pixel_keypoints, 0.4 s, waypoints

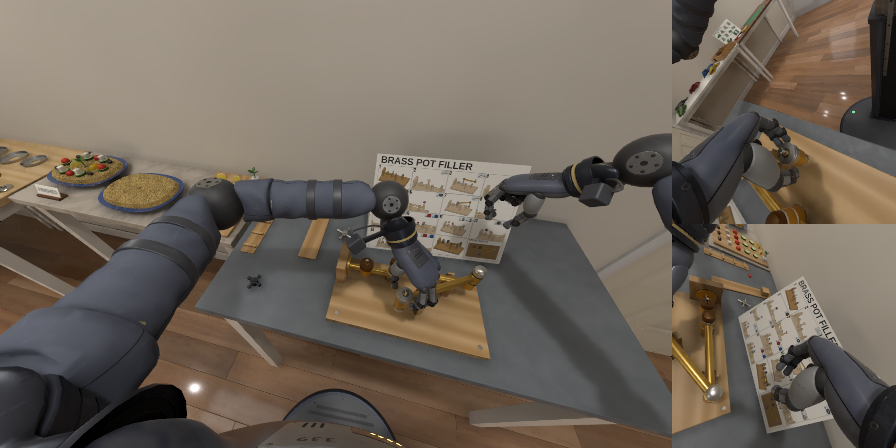R 375 -13 511, 0 68 73, -59 -59 55, 22, tips 15 29 124, 23 66 126, 7 65 125, -10 40 66, -22 39 60. L 154 153 495, 0 68 73, -66 -55 51, 40, tips 15 -19 124, 23 -74 126, 6 -74 125, -10 -41 66, -22 -40 59. Base. Camera 610, 0 -68 -73

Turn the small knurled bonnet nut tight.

R696424499t500500500i500500500m500500500r500500500l500500500 L582557496556599474578605521t500494500i500503500m500506500r500500500l500500500 B500500500
